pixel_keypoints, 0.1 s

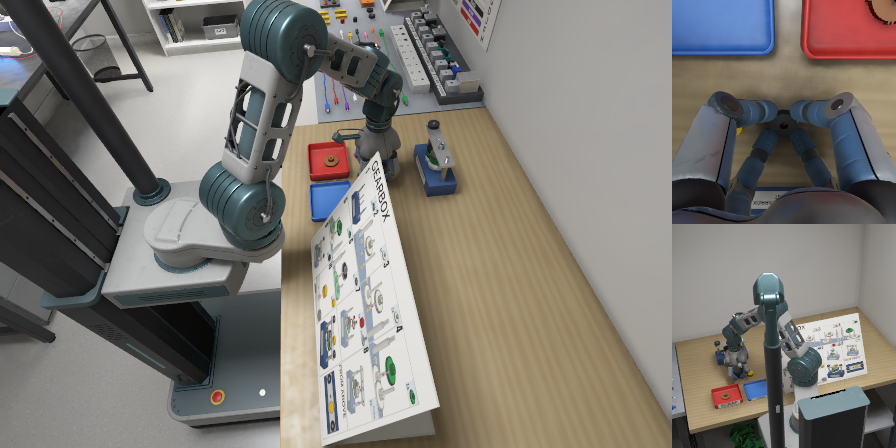R 106 -132 949, 5 60 80, 64 -63 44, 27, tips 0 -22 158, 22 0 158, 0 23 158, -23 0 158. Base. Camera 1553, -5 -60 -80

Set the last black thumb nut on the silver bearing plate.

R540372500535430504542421496t500513494i482500491m500484491r518500491 B500500500
